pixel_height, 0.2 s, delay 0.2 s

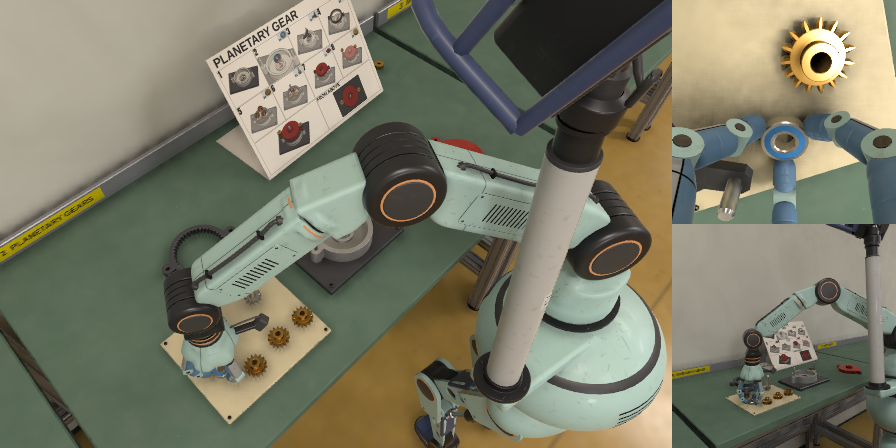R -214 945 364, -1 100 0, -15 0 -99, 32, tips 0 -24 147, 21 12 147, -21 13 147. Base. Camera 969, 0 81 58, 100 1 0

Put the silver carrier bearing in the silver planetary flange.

R219364029500501500483t500510496i489493495m512493495 B500500500
